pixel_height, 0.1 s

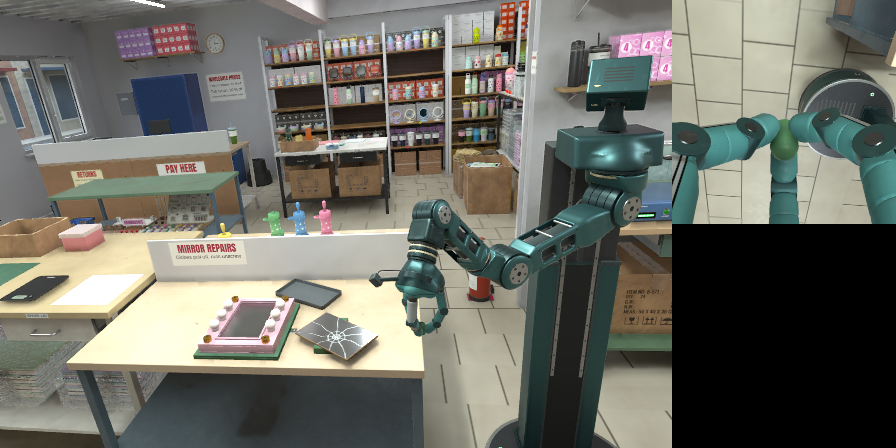R 134 537 772, -1 100 0, 54 1 84, 9, tips 0 -12 151, 11 6 151, -12 7 151. Base. Camera 827, -3 35 94, 100 9 0

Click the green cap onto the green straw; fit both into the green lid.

R420326290500500500530t499531478i460482464m542476454 B448500502
